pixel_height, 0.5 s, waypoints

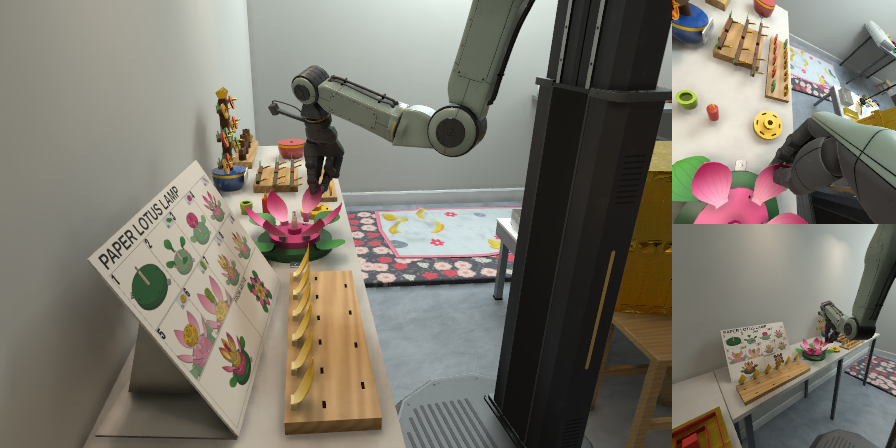R -54 400 1200, -13 95 -29, 41 32 85, 0, tips 19 47 149, 31 63 150, 8 63 150, -14 52 68. Base. Camera 517, 0 38 92, 100 0 0

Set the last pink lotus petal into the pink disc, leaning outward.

R314190108501502497500t501507498i499496499m500497498r500499500 B500500500
